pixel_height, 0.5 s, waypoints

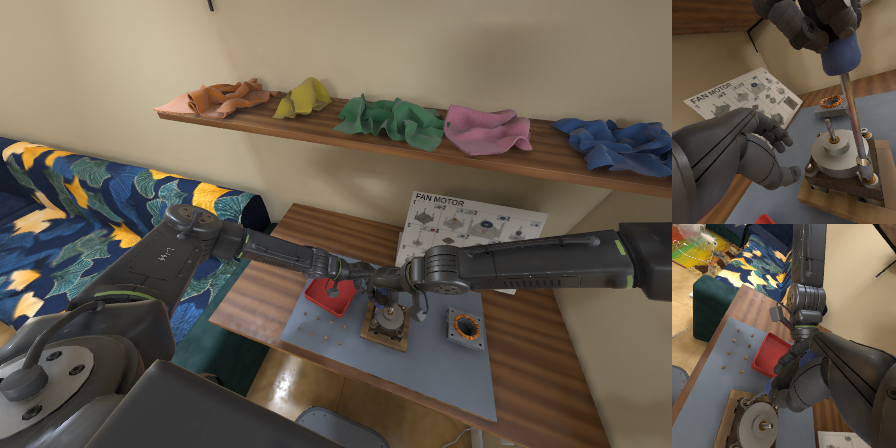R 105 509 246, -1 99 -11, -77 6 63, 19, tips 11 22 104, 20 53 105, 4 56 105, -9 36 46, -18 35 43. L 107 616 332, 42 89 -18, -87 33 -37, 26, tips 12 -20 104, 20 -59 106, 5 -58 105, -8 -34 55, -18 -33 50. Base. Camera 753, 0 71 70, 100 0 0

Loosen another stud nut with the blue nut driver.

R380298241500425501485t501509498i500498500m501493497r500499501l500500500 L371288137500500500501t500500500i500500499m500500500r500500500l500500499 B500500500
